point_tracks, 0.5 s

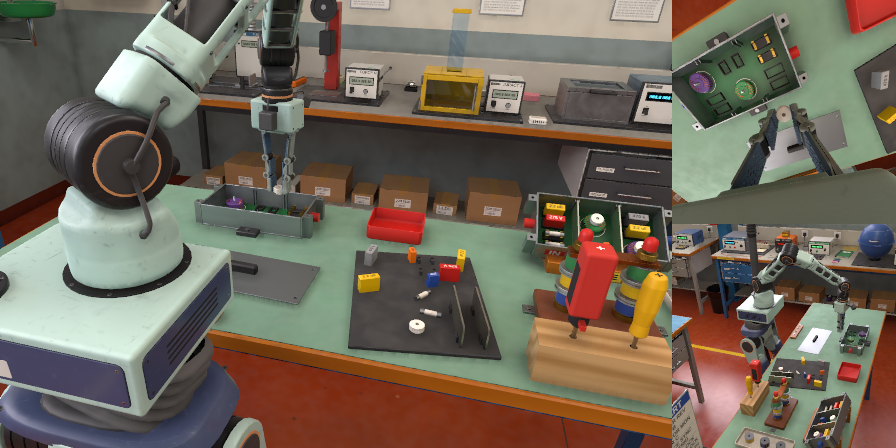R -125 -91 1095, -3 90 43, 92 19 -34, 24. Base. Camera 555, 3 -89 -45
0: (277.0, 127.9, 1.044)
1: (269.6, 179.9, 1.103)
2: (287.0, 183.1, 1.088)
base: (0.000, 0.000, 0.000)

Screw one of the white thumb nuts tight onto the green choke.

0: (253.2, 133.1, 1.115)
1: (248.3, 182.9, 1.167)
2: (262.9, 183.0, 1.169)
